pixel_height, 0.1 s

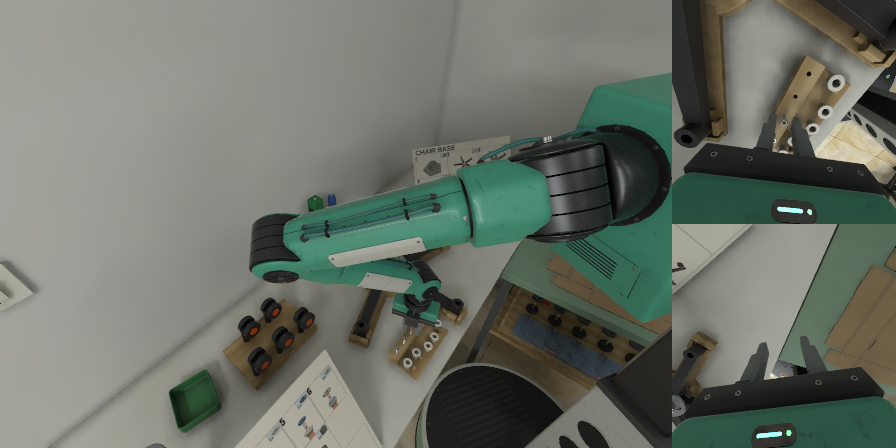R 597 684 834, 0 100 0, 99 0 -17, 47. L 170 794 469, 0 100 -1, 91 0 -40, 23. Base. Camera 852, -3 65 76, 100 5 0

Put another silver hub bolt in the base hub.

R521210167500500500500 L411327058500500500477 B500500500
